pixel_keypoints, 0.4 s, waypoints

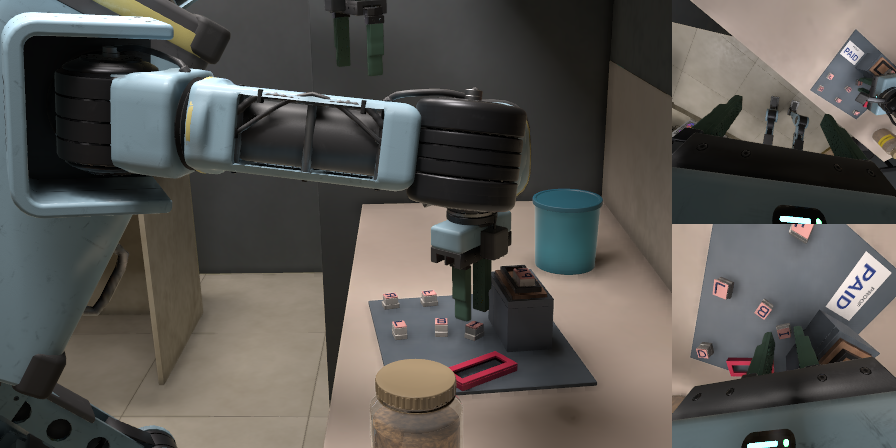R 178 107 1115, 5 95 31, 70 -26 66, 28. L 34 -241 1276, 4 95 31, 37 28 -89, 110. Base. Camera 509, -4 -95 -32

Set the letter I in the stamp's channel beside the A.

R634510506 L519140500 B500500500
